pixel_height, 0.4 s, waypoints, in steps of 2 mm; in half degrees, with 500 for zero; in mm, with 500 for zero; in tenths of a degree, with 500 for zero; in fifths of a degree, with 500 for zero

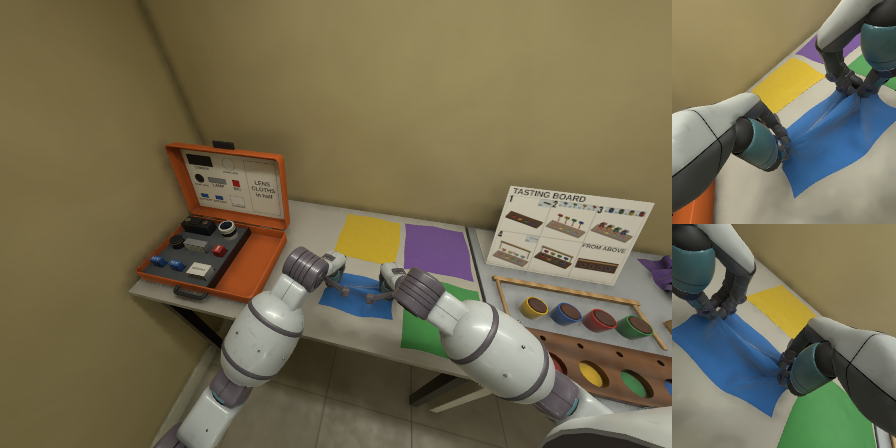R 159 662 348, 1 100 0, 4 0 100, 0, tips 22 53 151, 30 70 154, 6 74 152. L -7 662 389, -1 100 0, -38 -1 -92, 0, tips 23 -56 150, 30 -73 154, 5 -66 153. Base. Head -5 45. Camera 1524, 0 71 71, 100 0 0

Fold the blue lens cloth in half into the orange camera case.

R387288445500500500501t502518492i499484493m500499500 L333276445500500500500t501486494i500515494m501506497 B500500500
